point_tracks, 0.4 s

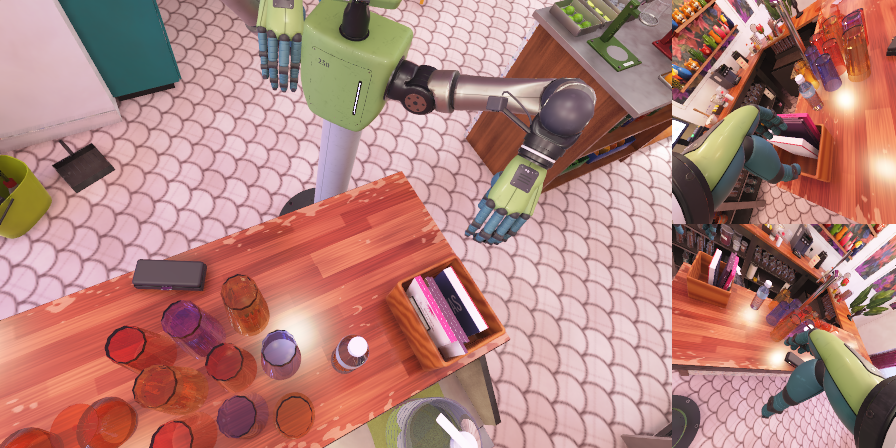R -84 -306 711, -11 44 89, 1 90 -44, 96, tips 15 -12 123, 21 106 124, 4 106 125, -13 107 122, -28 104 102. L 270 -12 709, -18 50 85, 46 -72 52, 60, tips 15 -10 125, 21 -86 126, 4 -85 125, -12 -83 122, -27 -85 109. Camera 923, 11 -44 -89
0: (290.4, 0.2, 0.604)
1: (291.6, 40.8, 0.737)
2: (289.1, 84.1, 0.685)
3: (0.015, -0.012, 0.123)
4: (0.021, 0.106, 0.124)
5: (0.004, 0.106, 0.125)
6: (-0.013, 0.107, 0.122)
7: (-0.028, 0.104, 0.102)
10: (514.8, 178.8, 0.607)
11: (483.2, 202.0, 0.730)
12: (471.9, 232.0, 0.689)
13: (0.015, -0.010, 0.125)
14: (0.021, -0.086, 0.126)
15: (0.004, -0.085, 0.125)
16: (-0.012, -0.083, 0.122)
17: (-0.027, -0.085, 0.109)

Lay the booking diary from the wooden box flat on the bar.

0: (290.3, 0.3, 0.604)
1: (291.5, 40.9, 0.737)
2: (289.1, 84.2, 0.685)
10: (517.9, 219.1, 0.619)
11: (487.5, 240.9, 0.737)
12: (468.5, 263.0, 0.699)
13: (0.015, -0.011, 0.125)
14: (0.021, -0.082, 0.125)
15: (0.004, -0.083, 0.125)
16: (-0.012, -0.082, 0.122)
17: (-0.027, -0.085, 0.110)
